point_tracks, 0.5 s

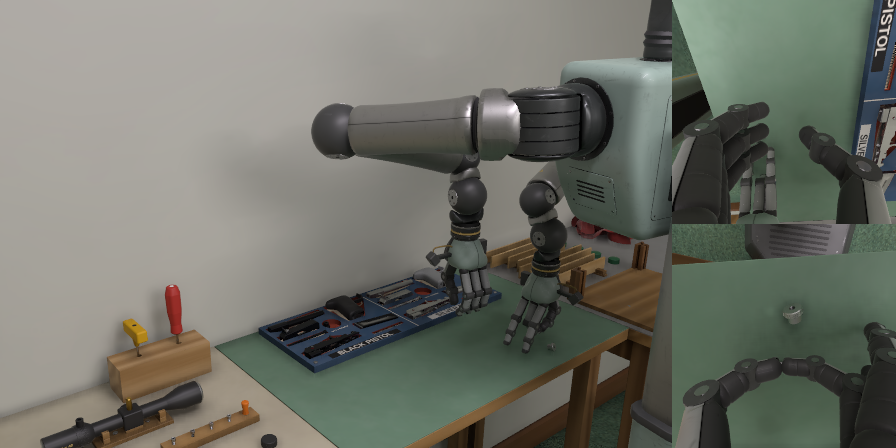R 460 245 1515, 1 95 32, -78 21 -59, 0, tips 0 -11 129, 23 82 143, 0 5 130, -23 86 141. L 264 164 1408, 1 95 32, -47 -28 84, 29, tips 0 24 145, 23 -23 146, 0 -23 147, -23 -23 147. Base. Camera 739, 0 -95 -32
0: (543.1, 282.5, 1.476)
1: (541.2, 329.9, 1.521)
2: (535.9, 332.6, 1.509)
3: (0.000, -0.011, 0.129)
4: (0.023, 0.082, 0.143)
5: (0.000, 0.005, 0.130)
6: (-0.023, 0.086, 0.141)
10: (463.4, 247.6, 1.370)
11: (453.2, 296.7, 1.429)
12: (467.9, 305.5, 1.388)
13: (0.000, 0.024, 0.145)
14: (0.023, -0.023, 0.146)
15: (0.000, -0.023, 0.147)
16: (-0.023, -0.023, 0.147)
base: (0.000, 0.000, 0.000)

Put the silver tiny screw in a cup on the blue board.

0: (543.1, 279.6, 1.473)
1: (541.2, 327.2, 1.518)
2: (535.9, 329.9, 1.506)
3: (0.000, -0.008, 0.127)
5: (0.000, 0.002, 0.128)
6: (-0.023, 0.086, 0.142)
10: (463.4, 247.6, 1.370)
11: (453.1, 296.7, 1.429)
12: (467.9, 305.6, 1.387)
13: (0.000, 0.025, 0.145)
